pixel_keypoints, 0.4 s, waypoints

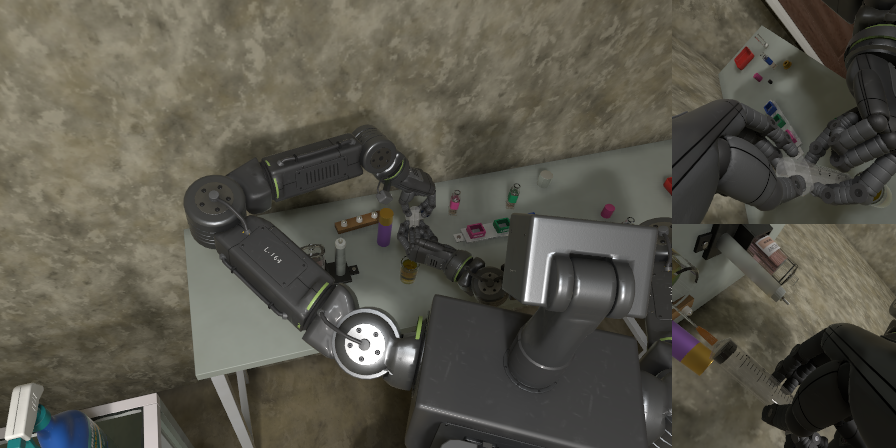R 161 6 1097, -18 -76 62, -98 14 -12, 16, tips 11 24 105, 19 51 106, 4 53 105, -9 36 47, -18 35 43. L 160 -26 1073, 0 63 78, -98 14 -12, 12, tips 13 -28 104, 21 -57 106, 5 -48 105, -8 -33 52, -17 -33 48. Base. Camera 1902, 0 -63 -78

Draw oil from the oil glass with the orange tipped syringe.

R593576496582504496572506498t503523492i499485494m500493498r500500500l500500500 L586420496574484497583482496t502476490i497516495m500509495r499500497l500500497 B500500500
